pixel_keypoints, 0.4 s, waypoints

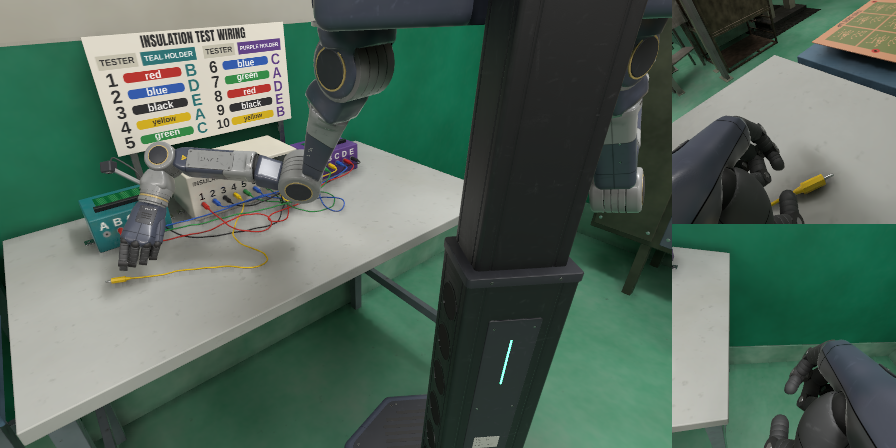R 564 -223 1111, -37 83 41, -14 -49 86, 12, tips 17 28 106, 17 66 108, 6 43 74, -10 40 66, -21 39 59. L -446 85 863, -38 83 41, -17 -49 85, 11, tips 18 -28 106, 18 -66 108, 6 -44 74, -10 -40 66, -21 -39 59. Base. Camera 532, -3 -87 -50

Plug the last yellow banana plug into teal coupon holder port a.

R728316500706382497697375503i500500500m500500499r500500500l500500500 L305500510297565504294575511t500500500i500500500m500500499r500500500l500500500
